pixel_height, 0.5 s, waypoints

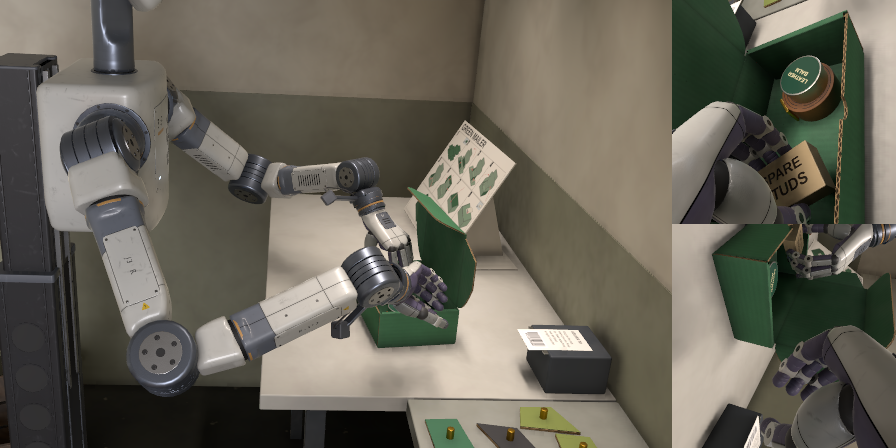R 205 613 1224, 80 58 15, -19 0 98, 29, tips 15 25 124, 21 69 125, 4 69 125, -12 70 121, -28 72 109. L 133 681 1525, 0 100 0, -69 0 72, 40, tips 14 -17 124, 21 -72 125, 4 -73 125, -12 -73 122, -28 -90 109. Base. Camera 745, 2 35 94, 100 -5 0

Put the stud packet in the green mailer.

R435315131500500500499t500499499i500500500r500500500l500501500 L380294023500500500485t500485498i500507499m500504499r499503499l500500500 B500500500
